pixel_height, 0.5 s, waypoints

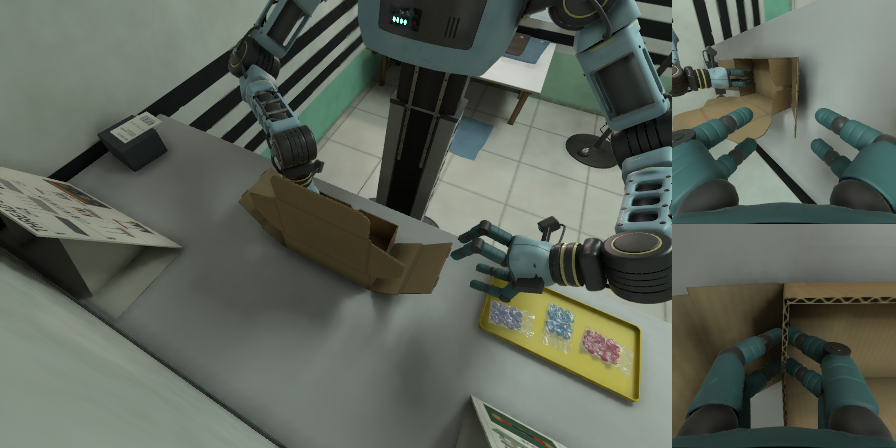R -86 626 444, -3 100 -5, 87 0 -50, 0, tips 18 -6 130, 19 6 130, -19 7 127, -19 -7 127. L 221 498 264, -65 66 38, 57 75 -34, 59, tips 19 38 120, 19 -38 120, -19 -38 120, -19 37 120. Base. Camera 653, -1 82 57, 100 1 0

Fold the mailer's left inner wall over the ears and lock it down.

R301221023500500500500t500520488i500469478m500479487r500520487 L455279082503498505501i500500500m500500500r500500500
